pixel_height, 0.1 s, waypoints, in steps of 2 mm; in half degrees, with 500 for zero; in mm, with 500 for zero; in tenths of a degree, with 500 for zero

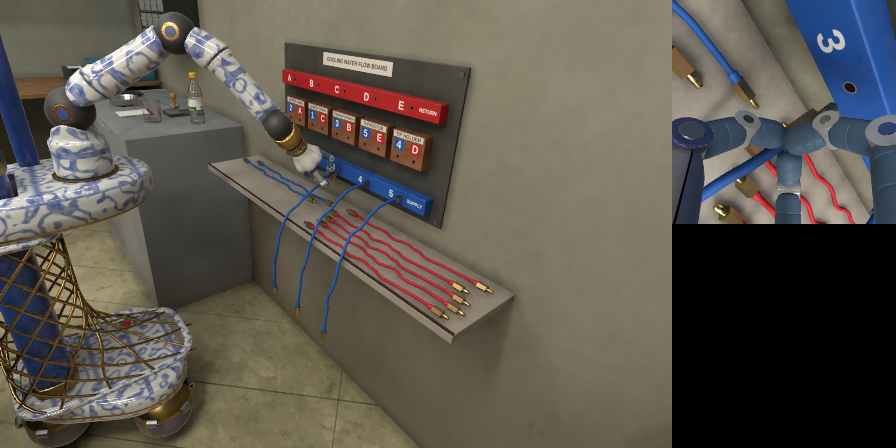R -10 450 1172, 54 74 40, 82 -35 -45, 6, tips 0 -7 135, 8 5 128, -12 11 134. Base. Camera 1314, 2 46 89, 100 -4 0

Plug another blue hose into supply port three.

R325178432500498500495t500508494i501500501m508491494 B500500500
